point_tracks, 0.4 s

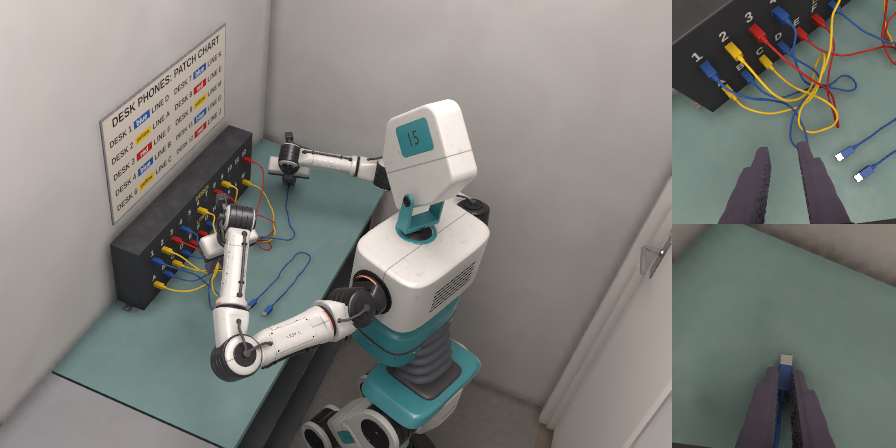R -155 -144 2337, -7 23 97, 99 12 4, 13. L -296 102 1738, -33 43 84, 82 -31 49, 28. Camera 1472, 12 -74 -66
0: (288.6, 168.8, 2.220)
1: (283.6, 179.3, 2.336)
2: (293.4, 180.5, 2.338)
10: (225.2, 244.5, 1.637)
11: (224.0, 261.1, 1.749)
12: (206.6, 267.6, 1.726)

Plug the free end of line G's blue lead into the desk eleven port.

0: (289.2, 155.4, 2.166)
1: (282.5, 167.1, 2.279)
2: (288.7, 167.3, 2.282)
10: (225.1, 244.4, 1.638)
11: (223.9, 261.0, 1.750)
12: (206.5, 267.6, 1.726)
